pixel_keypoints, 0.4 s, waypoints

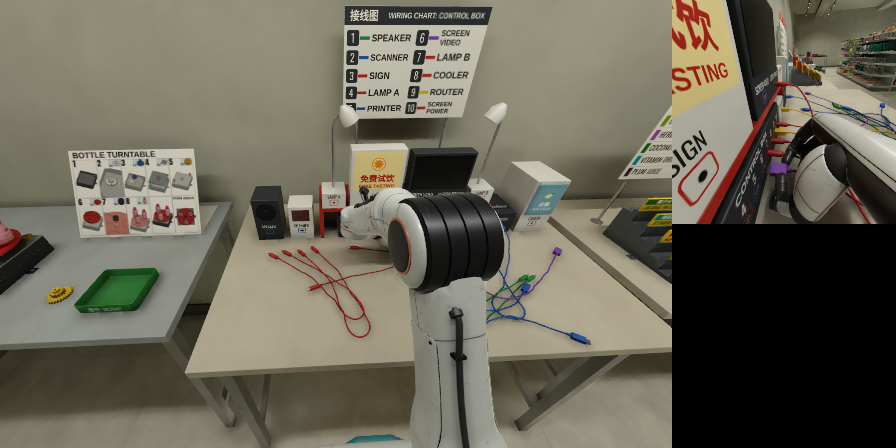R 227 42 930, 15 26 95, 99 1 -15, 6, tips 25 46 155, 25 82 157, 9 64 89, -14 61 79, -31 59 72. Base. Head -3 37. Camera 622, 0 -80 -60

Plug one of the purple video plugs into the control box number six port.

R564501508559514506564514508t501512495i502488494m500500500r500500501l501500500 B500500500
